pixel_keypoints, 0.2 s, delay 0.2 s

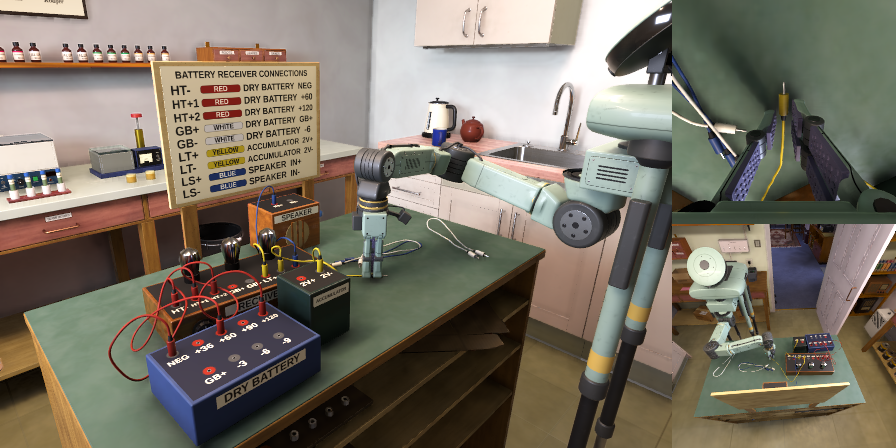R 83 102 1035, 0 94 35, 4 35 -94, 18. Base. Camera 482, 1 -94 -35

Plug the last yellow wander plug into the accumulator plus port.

R536498504533564503535575503
